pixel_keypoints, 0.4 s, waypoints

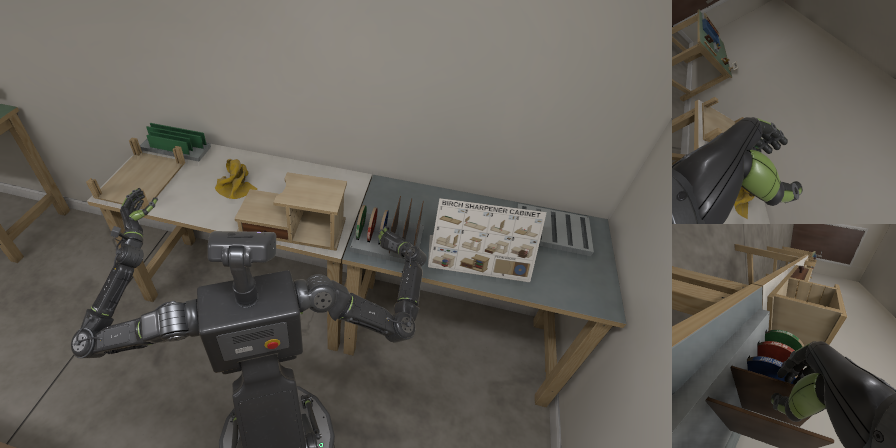R 230 59 1923, 19 -30 94, -97 -20 13, 24, tips 15 28 124, 21 67 125, 4 66 125, -12 67 122, -27 69 109. L -650 -94 1578, 52 -76 39, 85 39 -35, 60, tips 15 -10 124, 21 -85 126, 4 -84 126, -13 -85 122, -28 -87 109. Base. Camera 1528, 1 -70 -71

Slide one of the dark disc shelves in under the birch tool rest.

R552530512561518511549514512t500500500i500500500m500501500r500501500l500501500 L287497500320465499302450501t500500500m500499500r500500500l500500500 B500500500
